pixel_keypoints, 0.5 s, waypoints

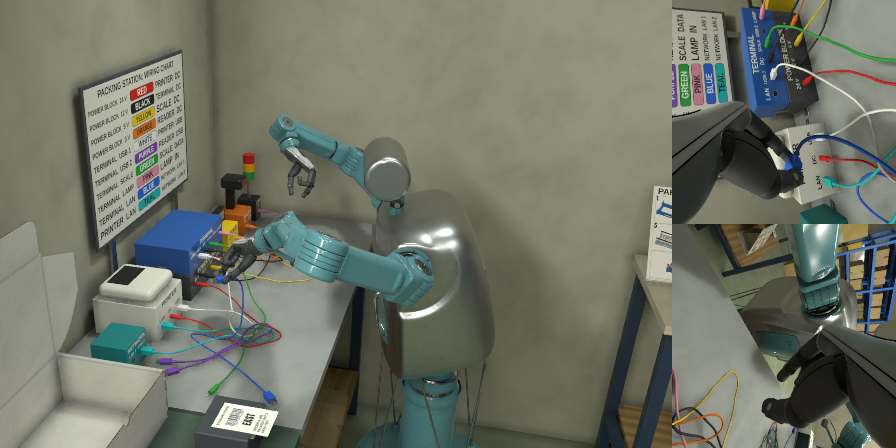R -119 -99 2139, -25 95 -17, 93 18 -32, 15, tips 15 26 124, 15 68 125, 6 44 74. L -285 134 1740, -62 78 -8, 54 35 -76, 5, tips 15 -32 124, 16 -59 126, 7 -45 63. Base. Camera 974, 4 -92 -40

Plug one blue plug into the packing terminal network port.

R471398500455450501467453499t500500500i500499500m500500500 L415511524384559542384554539t502486496i502513495m500500499 B500500500
